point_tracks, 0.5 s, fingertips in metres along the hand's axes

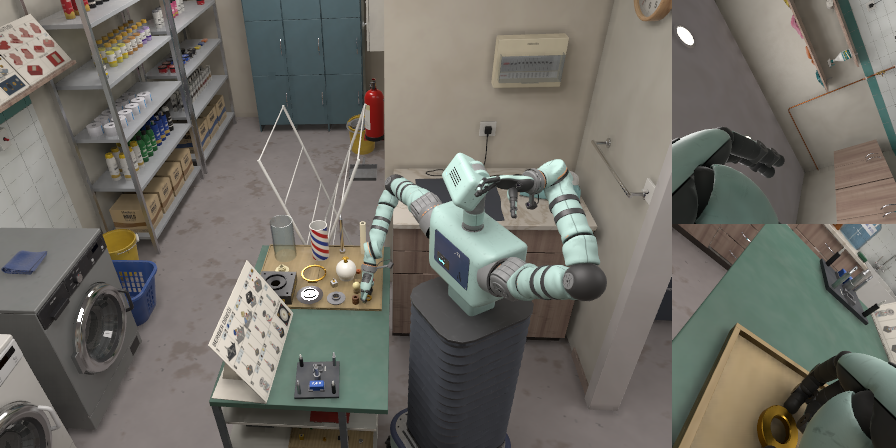R 128 304 2139, 5 82 57, -43 54 -73, 18, tips 14 17 91, 14 59 91, 5 37 62. L 388 -50 1277, -49 67 -55, 83 54 -9, 81, tips 13 10 103, 18 -89 104, 3 -90 105. Base. Camera 2340, -6 -82 -57
0: (365.9, 275.5, 2.070)
1: (368.3, 295.1, 2.153)
2: (364.7, 301.1, 2.125)
3 thumb: (0.014, 0.017, 0.091)
4 index: (0.014, 0.059, 0.091)
5 middle: (0.005, 0.037, 0.062)
10: (510.8, 171.8, 1.343)
11: (513.3, 213.8, 1.273)
12: (477.5, 191.3, 1.282)
13 thumb: (0.013, 0.010, 0.103)
14 index: (0.018, -0.089, 0.104)
15 middle: (0.003, -0.090, 0.105)
base: (0.000, 0.000, 0.000)

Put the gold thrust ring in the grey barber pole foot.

0: (365.9, 273.2, 2.062)
1: (367.5, 294.2, 2.139)
2: (365.5, 297.5, 2.123)
3 thumb: (0.015, 0.027, 0.088)
4 index: (0.015, 0.049, 0.088)
5 middle: (0.005, 0.037, 0.057)
10: (510.6, 171.6, 1.344)
11: (513.1, 213.6, 1.274)
12: (477.3, 191.1, 1.282)
